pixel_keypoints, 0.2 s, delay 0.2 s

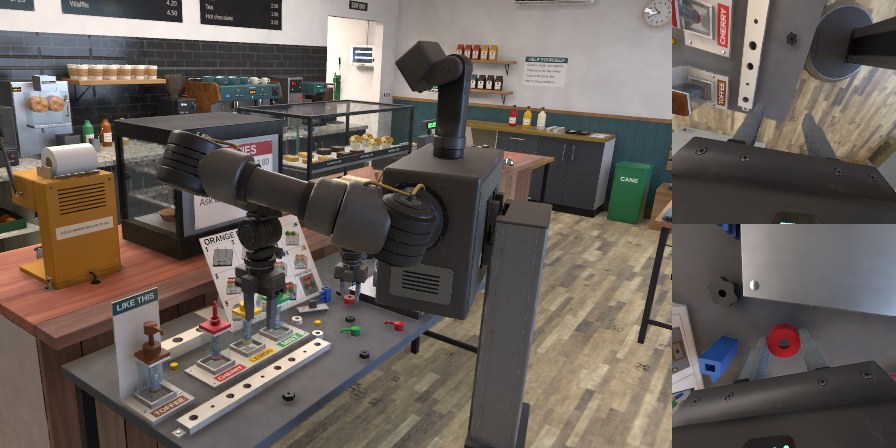R 49 261 1991, -4 95 30, 96 12 -27, 41. L -172 215 1276, -4 96 29, 82 19 -54, 53. Base. Camera 856, 3 -96 -29

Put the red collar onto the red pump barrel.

R503543467495593461509592474 L424566500 B500500500
